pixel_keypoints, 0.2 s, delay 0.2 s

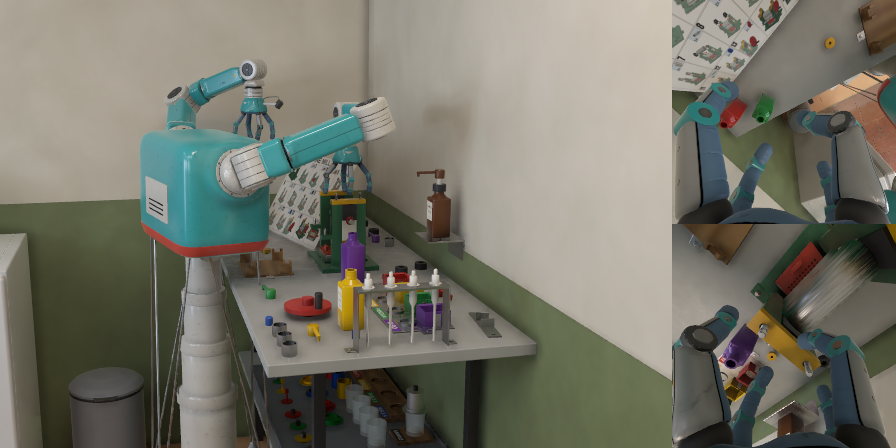R 32 -99 2470, 0 98 20, 98 -4 21, 112, tips 0 -63 123, 27 0 123, 0 63 123, -25 0 123. L -264 -282 2794, -1 98 20, 47 18 -86, 38, tips 0 25 123, 63 0 123, 0 -27 123, -63 0 123. Base. Camera 646, 0 -98 -21

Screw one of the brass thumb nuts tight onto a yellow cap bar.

R510382499t500500500i500500500m500500500r500500500 L417311500420368501414365498i501500499m500499500r500500500 B500500500
